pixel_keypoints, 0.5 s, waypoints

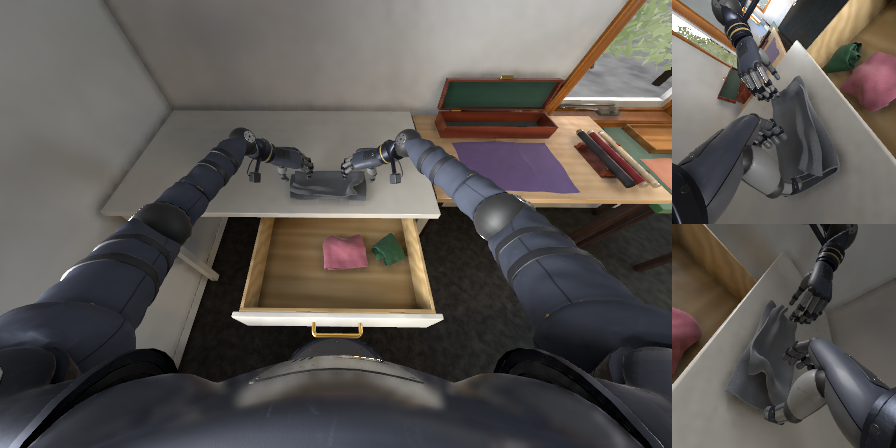R 79 -163 791, -7 32 95, -98 -17 -1, 76, tips 15 1 124, 21 92 125, 4 92 126, -13 93 122, -27 93 108. L -136 -167 791, 7 31 95, -99 16 2, 62, tips 15 -8 125, 21 -85 126, 4 -85 125, -13 -86 121, -28 -88 109. Base. Head 0 57. Camera 1437, 0 -55 -84

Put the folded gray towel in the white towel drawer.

R528416551532445547510438543t500504500i500494500m500495500r500494500l500495501 L451416550449444547473436542t500500500i500500500m500500500r500500500l500500500 B500500500
